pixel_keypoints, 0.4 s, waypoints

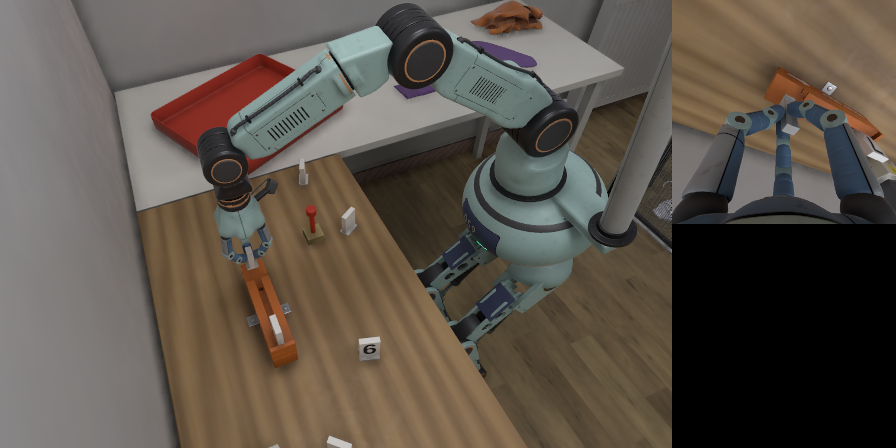R -176 56 976, 3 66 75, 36 69 -62, 7, tips 0 -8 146, 12 6 147, -12 6 146. Base. Camera 879, -3 -66 -75

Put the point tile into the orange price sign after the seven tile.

R402487505412541502414551507t500504498i494497497m506497497 B500500500
